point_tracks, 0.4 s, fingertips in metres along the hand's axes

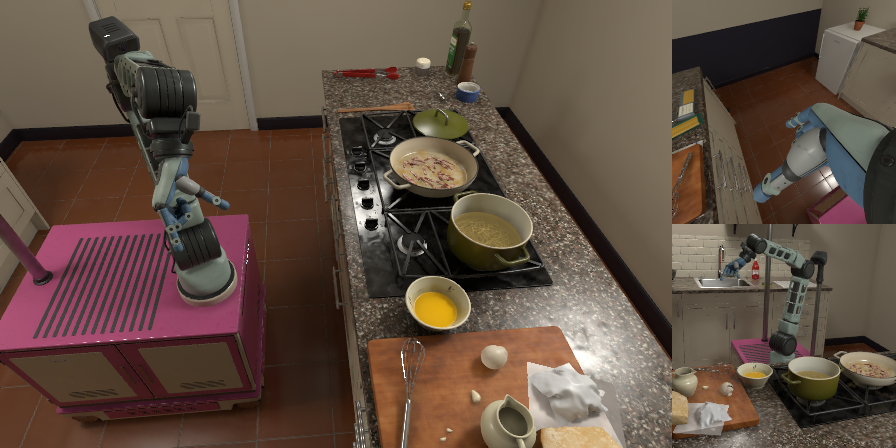R -222 3 676, 59 73 35, -64 68 -34, 61, tips 13 -11 103, 13 89 104, 5 37 63, -9 33 56, -18 33 50. Camera 825, 0 -70 -71
0: (144.8, 167.8, 0.635)
1: (218.0, 208.0, 0.690)
2: (180.8, 241.9, 0.663)
3 thumb: (0.013, -0.011, 0.103)
4 index: (0.013, 0.089, 0.104)
5 middle: (0.005, 0.037, 0.063)
6 ring: (-0.009, 0.033, 0.056)
7 little: (-0.018, 0.033, 0.050)

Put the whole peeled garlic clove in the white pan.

0: (216.6, 194.3, 0.617)
1: (280.1, 240.5, 0.675)
2: (240.3, 272.0, 0.647)
3 thumb: (0.013, -0.010, 0.103)
4 index: (0.014, 0.089, 0.104)
5 middle: (0.005, 0.037, 0.062)
6 ring: (-0.009, 0.033, 0.055)
